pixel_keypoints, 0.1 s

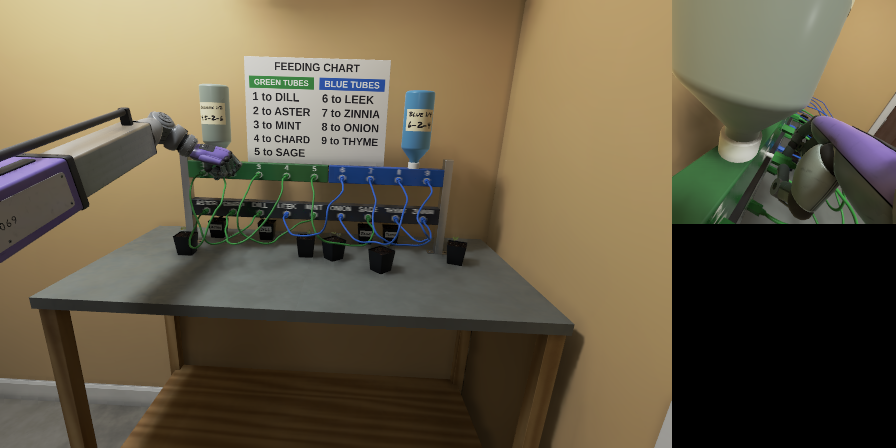R -319 -136 1059, 21 75 62, 97 -21 -8, 0, tips 17 36 104, 20 59 105, 7 32 69, -7 29 64, -17 29 63. Base. Camera 402, 3 -96 -28

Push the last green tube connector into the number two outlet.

R378378504t501509495i501488493m500500500r499499499l502501500 B500500500
